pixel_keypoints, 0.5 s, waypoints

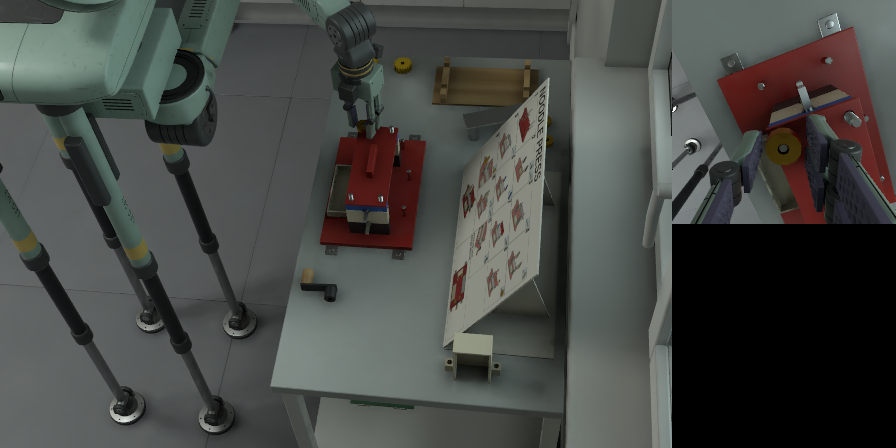R 53 -199 1924, 11 59 80, 86 34 -37, 33. Base. Camera 1560, -11 -59 -80

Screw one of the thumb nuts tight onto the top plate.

R519282500517351494534342506 B500500500
